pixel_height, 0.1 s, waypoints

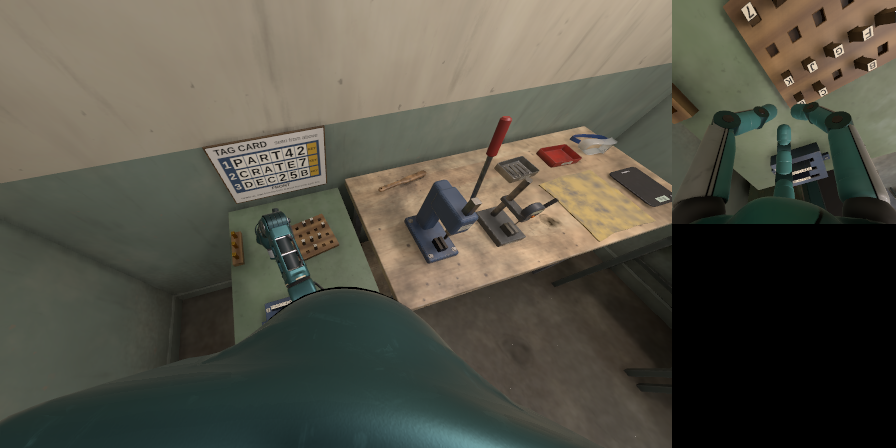R -212 767 375, 8 100 -2, 82 -7 -56, 21, tips 0 -19 153, 16 9 153, -16 9 153. Base. Camera 858, 0 84 54, 100 0 0

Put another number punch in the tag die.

R277233091505499497501i500500500m500500500
